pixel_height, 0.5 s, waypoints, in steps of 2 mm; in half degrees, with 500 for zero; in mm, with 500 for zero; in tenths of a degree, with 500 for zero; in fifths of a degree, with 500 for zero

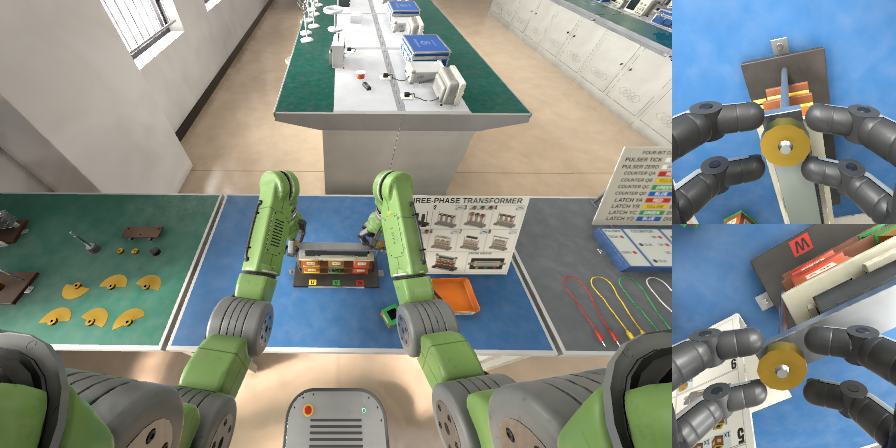R 135 672 434, 0 100 0, -90 0 44, 22, tips 18 -19 131, 18 19 131, -18 19 131, -18 -19 131. L -134 673 437, 0 100 0, 23 0 97, 22, tips 18 19 131, 18 -19 130, -18 -19 130, -18 19 131. Base. Head 0 52. Camera 1683, 0 79 61, 100 0 0

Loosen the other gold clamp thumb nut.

R378245505500627501499t500500500i500500500m500500500r500500500 L293244505499627500500t500500500i500500500m500499500r500500500 B500500500
